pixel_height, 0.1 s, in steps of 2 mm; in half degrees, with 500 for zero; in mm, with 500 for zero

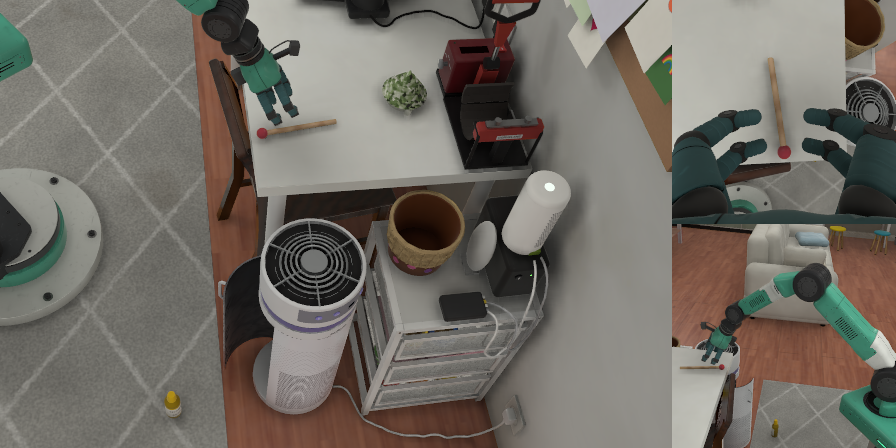R 39 1237 1079, 48 87 -7, 20 -19 -96, 41, tips 18 -30 131, 18 27 131, -18 27 131, -18 -27 131. Camera 1982, 10 83 54, 99 -11 0

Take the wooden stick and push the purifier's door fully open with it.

R297112362500495504487t500508497i500488495m500488495r500512495
